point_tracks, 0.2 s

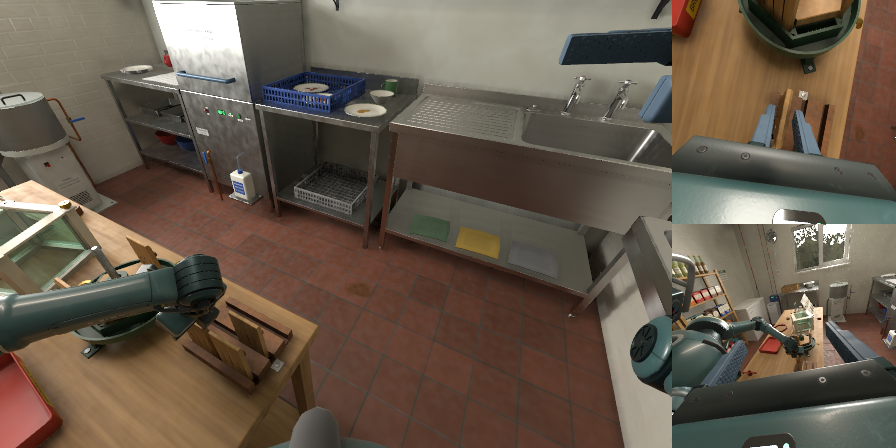R 182 -100 184, -97 -8 21, 21 -65 73, 110. L -295 192 577, -44 52 73, 48 -55 68, 25. Base. Head -3 39. Camera 649, 0 -78 -63
0: (876.3, 59.8, 0.158)
1: (689.4, 101.6, 0.136)
2: (577.9, 47.2, 0.231)
10: (193.4, 298.8, 0.490)
11: (197.9, 309.8, 0.593)
12: (179.3, 327.3, 0.562)
base: (0.000, 0.000, 0.000)
head: (-0.057, 0.679)

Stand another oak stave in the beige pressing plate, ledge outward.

0: (876.1, 59.9, 0.158)
1: (689.5, 101.6, 0.136)
2: (577.9, 47.2, 0.231)
10: (195.7, 302.7, 0.498)
11: (199.8, 312.9, 0.601)
12: (181.6, 330.3, 0.570)
